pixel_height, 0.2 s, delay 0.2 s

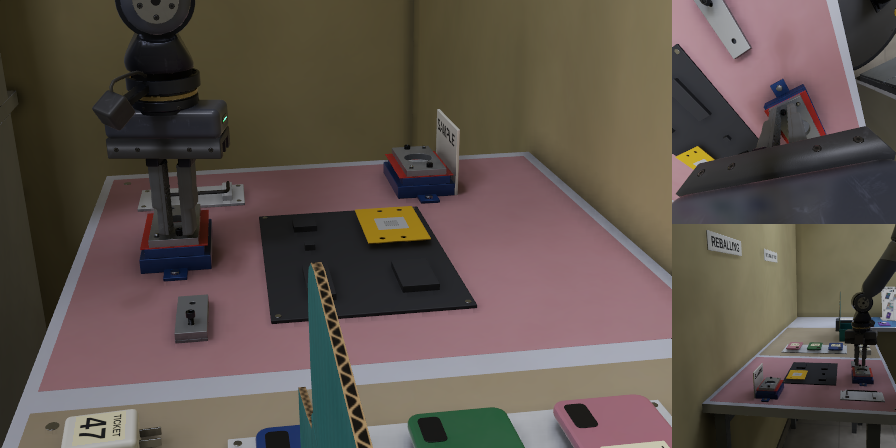R -168 317 804, 0 100 1, -100 0 7, 13. Camera 368, -1 37 93, 100 2 0

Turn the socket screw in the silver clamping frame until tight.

R177220051500389500500
